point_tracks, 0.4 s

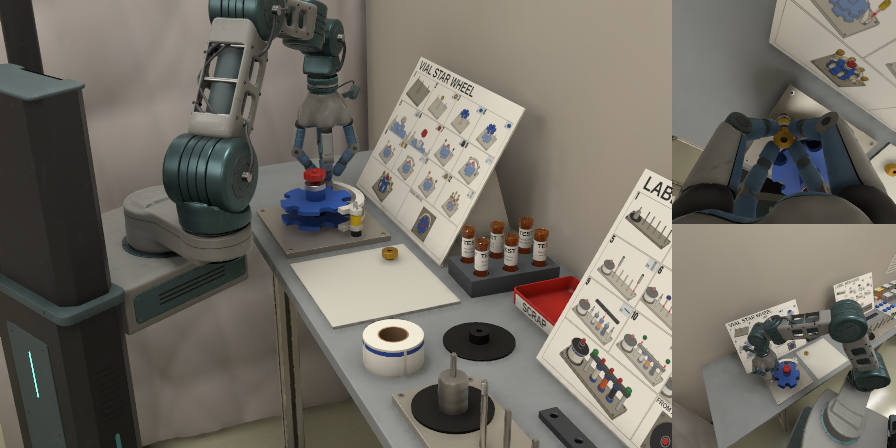R -20 -109 1759, 3 92 40, 11 39 -91, 23, tips 0 -21 157, 21 0 156, 0 21 157, -22 0 157. Base. Camera 687, -4 -92 -40
0: (322.7, 109.2, 1.711)
1: (323.9, 164.3, 1.779)
2: (326.1, 171.6, 1.739)
3: (0.000, -0.021, 0.157)
4: (0.021, 0.000, 0.156)
5: (0.000, 0.021, 0.157)
6: (-0.022, 0.000, 0.157)
base: (0.000, 0.000, 0.000)

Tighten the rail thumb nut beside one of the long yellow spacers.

0: (322.3, 108.7, 1.711)
1: (325.7, 164.9, 1.772)
2: (324.1, 169.9, 1.746)
3: (0.000, -0.013, 0.153)
4: (0.011, -0.001, 0.152)
5: (0.001, 0.010, 0.152)
6: (-0.011, -0.001, 0.152)
